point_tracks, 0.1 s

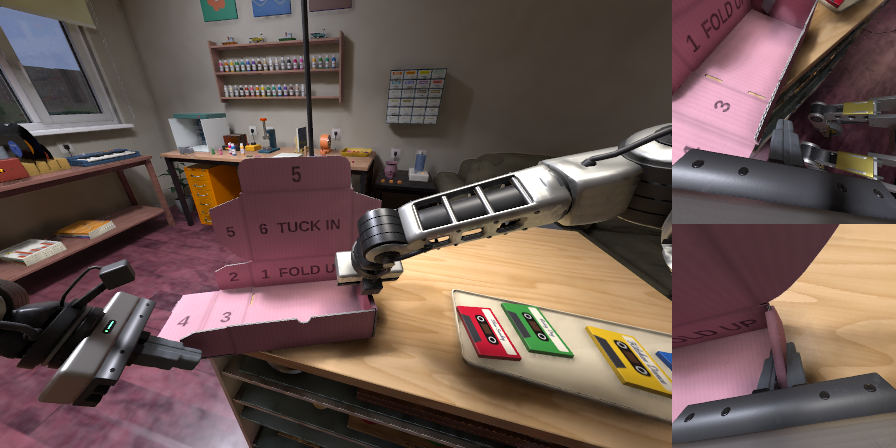R 49 128 481, -7 54 84, 99 -6 12, 9. L -211 194 322, 67 53 53, 30 45 -84, 0. Base. Camera 1168, 0 -88 -47
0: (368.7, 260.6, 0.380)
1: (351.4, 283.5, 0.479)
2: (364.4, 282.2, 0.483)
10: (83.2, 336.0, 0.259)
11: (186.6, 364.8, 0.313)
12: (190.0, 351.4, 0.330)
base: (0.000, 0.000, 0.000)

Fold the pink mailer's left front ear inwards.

0: (368.8, 261.9, 0.382)
1: (353.3, 283.3, 0.482)
2: (362.4, 282.4, 0.485)
10: (107.3, 309.3, 0.293)
11: (195.9, 341.8, 0.343)
12: (199.4, 330.4, 0.361)
